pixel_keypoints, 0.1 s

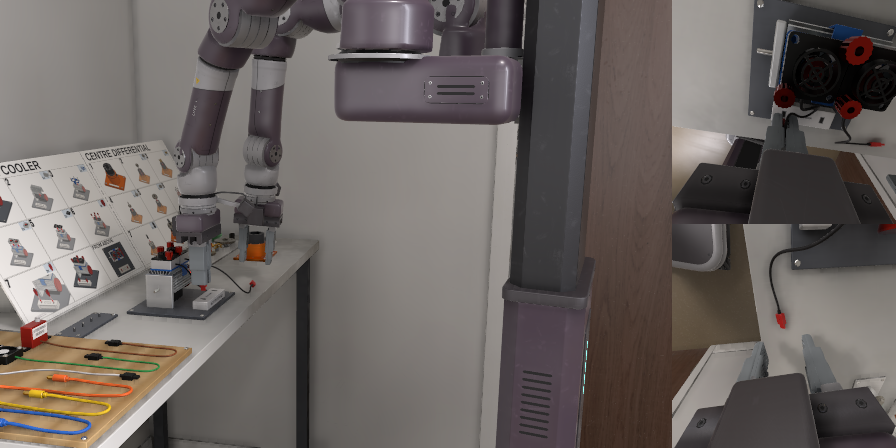R -168 68 1429, -9 97 24, -99 -10 4, 44. L -249 98 1253, 0 98 18, 20 -18 96, 6. Base. Camera 1159, 1 -98 -19

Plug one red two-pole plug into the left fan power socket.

R423464500434549500405544500 L362484501367577498363581503 B500500500
